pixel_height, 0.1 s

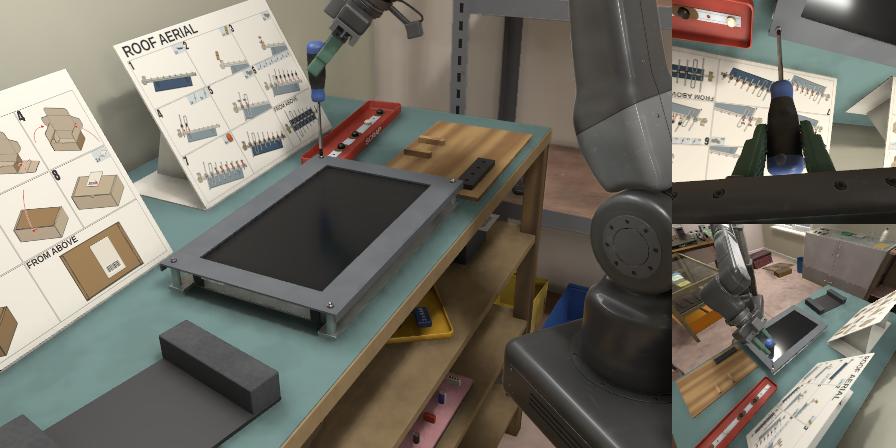R -43 339 1205, -63 77 9, -13 0 -99, 32. Base. Camera 549, -2 47 88, 100 4 0

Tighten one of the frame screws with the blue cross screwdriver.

R317064207500500500469 B500500500
